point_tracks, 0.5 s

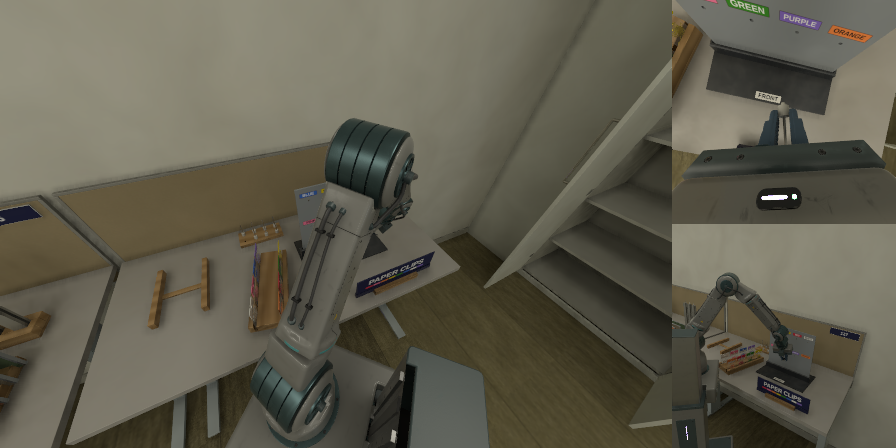R 120 22 821, -22 40 89, 75 -52 41, 14. Base. Head -69 43. Camera 787, 0 -73 -68
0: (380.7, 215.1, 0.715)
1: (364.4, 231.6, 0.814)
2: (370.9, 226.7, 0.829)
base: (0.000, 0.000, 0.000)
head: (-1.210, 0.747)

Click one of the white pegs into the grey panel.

0: (388.4, 216.9, 0.802)
1: (370.7, 223.9, 0.911)
2: (376.4, 221.7, 0.920)
head: (-1.207, 0.747)
